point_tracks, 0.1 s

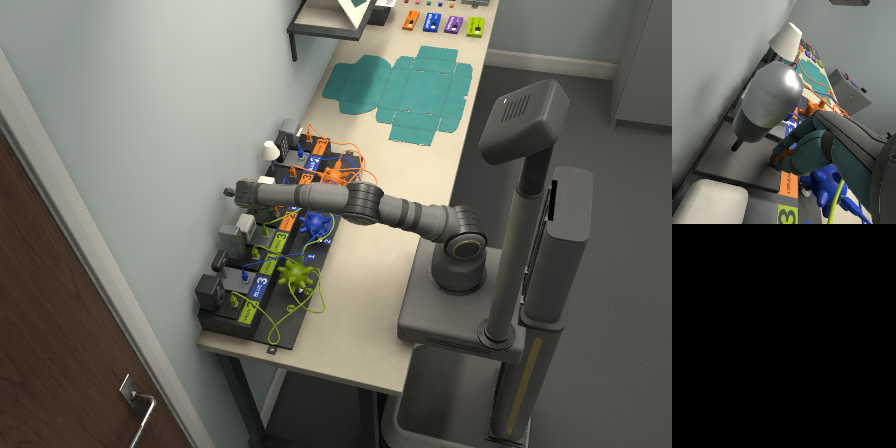R -176 -40 1854, -6 58 81, 58 -64 50, 0, tips 3 31 104, 15 43 105, 5 38 51. Base. Camera 1491, -7 -64 -77
0: (270.7, 181.3, 1.756)
1: (269.1, 210.7, 1.849)
2: (273.7, 206.2, 1.859)
3: (0.003, 0.031, 0.104)
4: (0.015, 0.043, 0.105)
5: (0.005, 0.038, 0.051)
base: (0.000, 0.000, 0.000)

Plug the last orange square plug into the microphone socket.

0: (271.5, 184.4, 1.764)
1: (269.9, 213.3, 1.857)
2: (274.6, 208.8, 1.867)
3: (0.017, 0.066, 0.086)
4: (0.020, 0.013, 0.087)
5: (0.005, 0.038, 0.053)
